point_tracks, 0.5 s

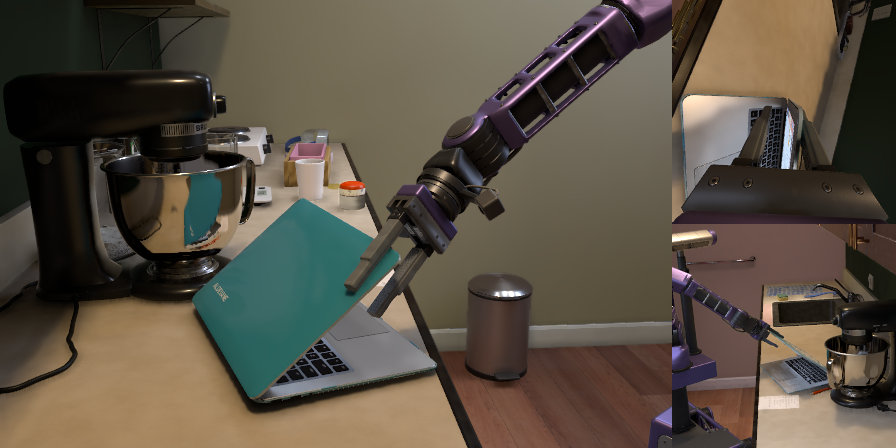R 36 80 765, -58 73 -37, -58 -69 -44, 35. Camera 388, -1 -97 -26
0: (422.6, 216.8, 0.810)
1: (379.7, 308.3, 0.777)
2: (352.6, 277.1, 0.753)

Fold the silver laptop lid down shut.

0: (430.3, 219.4, 0.810)
1: (425.7, 327.2, 0.810)
2: (362.1, 296.9, 0.764)
